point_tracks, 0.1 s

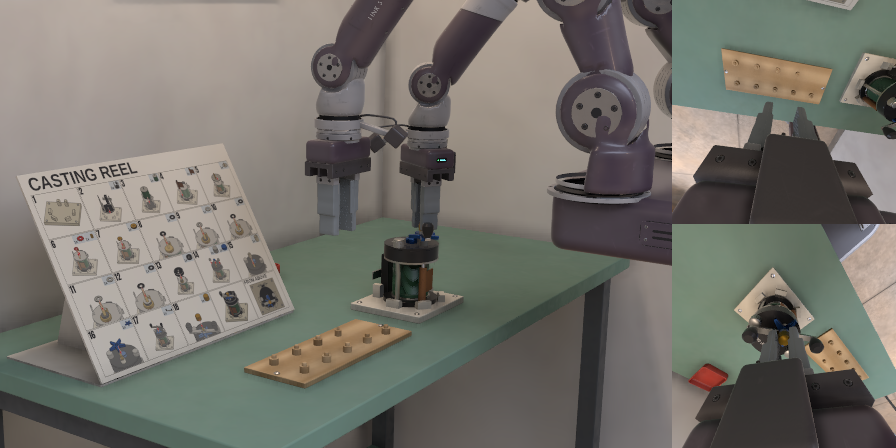R 144 -5 1691, -1 98 21, 41 20 -89, 16. L 2 0 1485, -1 98 20, 58 -16 80, 32. Base. Camera 1348, 1 -98 -21
0: (426.0, 147.1, 1.665)
1: (418.3, 218.0, 1.707)
2: (429.1, 222.4, 1.675)
10: (337.7, 139.4, 1.460)
11: (347.1, 220.0, 1.505)
12: (326.1, 225.8, 1.464)
base: (0.000, 0.000, 0.000)

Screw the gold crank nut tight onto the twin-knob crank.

0: (425.8, 146.9, 1.666)
1: (419.1, 217.0, 1.715)
2: (428.3, 223.3, 1.666)
10: (337.6, 139.5, 1.460)
11: (346.9, 220.1, 1.505)
12: (326.0, 225.9, 1.464)
